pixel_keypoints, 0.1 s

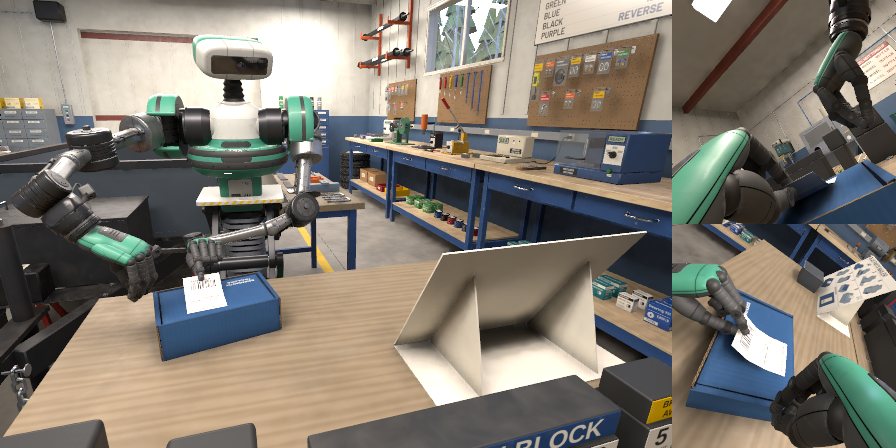R -377 123 695, -1 94 35, 99 -5 16, 0, tips 15 42 124, 22 52 126, 4 52 125, -12 51 122, -28 53 109. L -298 119 815, 36 68 -63, -29 73 62, 0, tips 15 -42 124, 16 -53 125, 7 -45 63, -10 -43 56, -22 -42 51. Base. Camera 1252, 0 -96 -29

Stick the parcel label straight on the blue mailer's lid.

R289507500t500504499i500497499m500500500r500500499l500501500 L359525505365587508366576503t502490497i502513495m500500500r500501500l501501501 B500500500
